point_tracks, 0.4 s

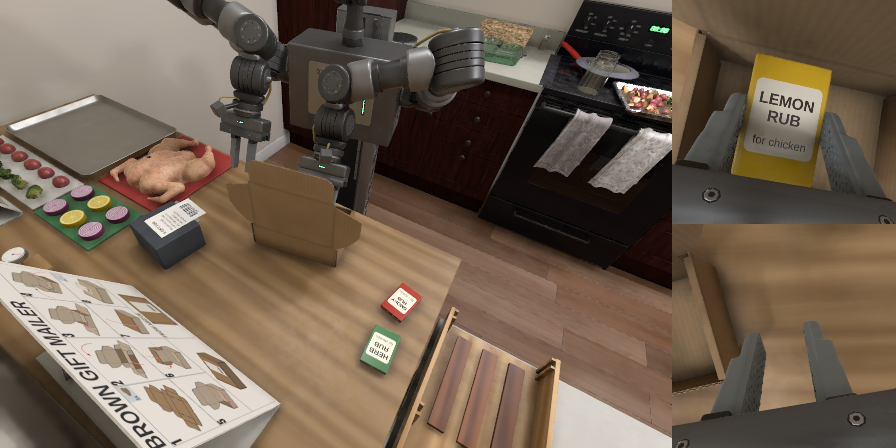R -236 -148 825, -21 90 39, -93 -31 21, 30. L -50 -31 783, -23 95 21, -94 -27 19, 55. Base. Camera 642, 6 -70 -71
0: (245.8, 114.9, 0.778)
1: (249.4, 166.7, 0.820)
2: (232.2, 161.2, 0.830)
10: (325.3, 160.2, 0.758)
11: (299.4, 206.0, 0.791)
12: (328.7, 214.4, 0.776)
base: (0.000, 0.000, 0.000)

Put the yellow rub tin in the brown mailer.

0: (245.8, 115.0, 0.778)
1: (249.4, 166.8, 0.820)
2: (232.2, 161.3, 0.830)
10: (313.3, 178.6, 0.804)
11: (291.0, 221.8, 0.835)
12: (314.9, 228.8, 0.823)
